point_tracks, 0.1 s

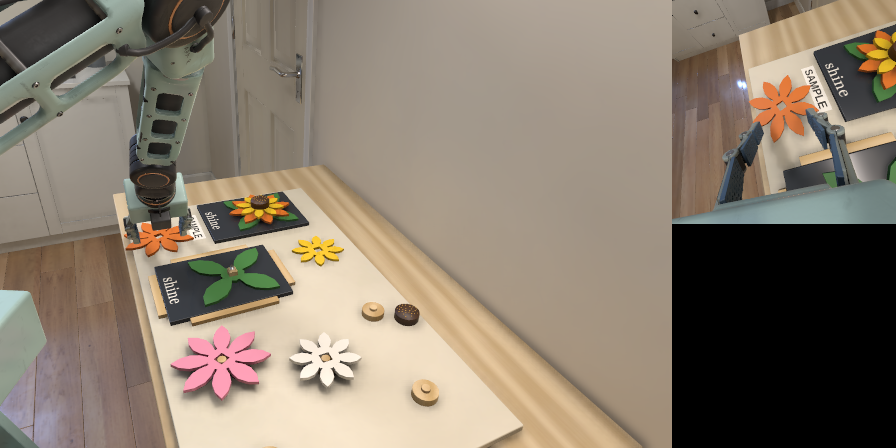R -355 14 953, -29 39 87, 91 -17 38, 77. Base. Camera 574, 6 -86 -50
0: (156.3, 204.9, 0.848)
1: (132.9, 234.4, 0.935)
2: (183.4, 226.1, 0.971)
base: (0.000, 0.000, 0.000)

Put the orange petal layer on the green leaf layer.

0: (157.3, 214.8, 0.855)
1: (133.9, 242.9, 0.942)
2: (184.0, 234.5, 0.978)
